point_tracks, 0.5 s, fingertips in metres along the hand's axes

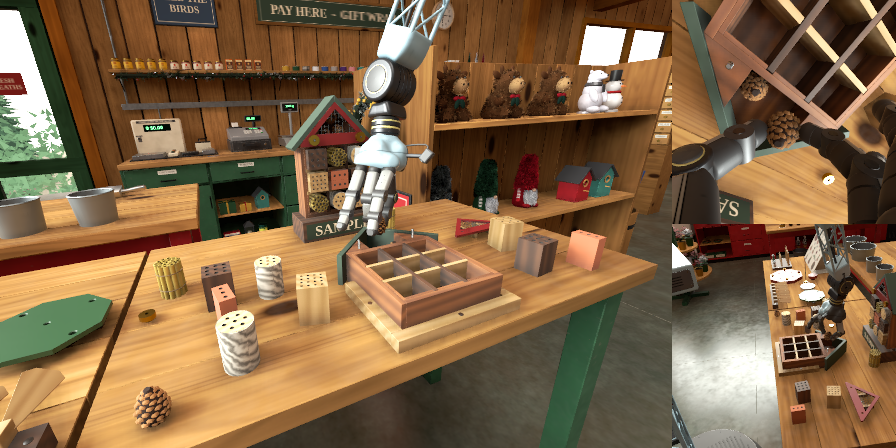R 90 -9 664, -6 99 14, -51 9 -86, 30, tips 0 -29 175, 30 95 176, 0 25 177, -30 102 174. Base. Camera 325, -5 -94 -33
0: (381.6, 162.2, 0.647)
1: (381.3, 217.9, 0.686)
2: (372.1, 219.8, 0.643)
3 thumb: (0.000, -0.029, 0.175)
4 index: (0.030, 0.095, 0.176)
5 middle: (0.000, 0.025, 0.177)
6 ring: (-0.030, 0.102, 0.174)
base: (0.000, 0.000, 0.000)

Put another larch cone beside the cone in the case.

0: (382.1, 177.4, 0.658)
1: (380.4, 231.7, 0.690)
2: (374.0, 233.7, 0.660)
3 thumb: (0.000, -0.024, 0.174)
4 index: (0.030, 0.096, 0.176)
5 middle: (0.000, 0.019, 0.176)
6 ring: (-0.030, 0.109, 0.170)
